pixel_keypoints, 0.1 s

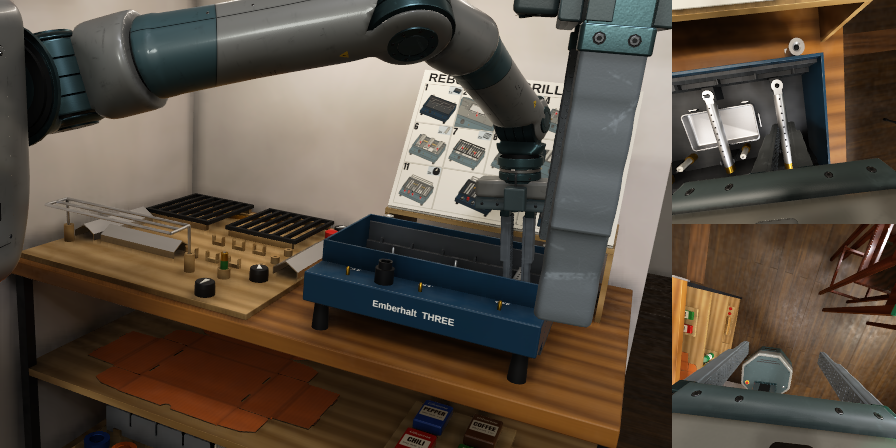R 125 16 369, -8 96 27, -29 24 -93, 128. L 293 90 1094, 3 97 23, 91 7 -41, 17. Base. Camera 468, 8 -96 -27

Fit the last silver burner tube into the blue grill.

R766203499723494499728611499 L679480502683588505671586498 B500500500
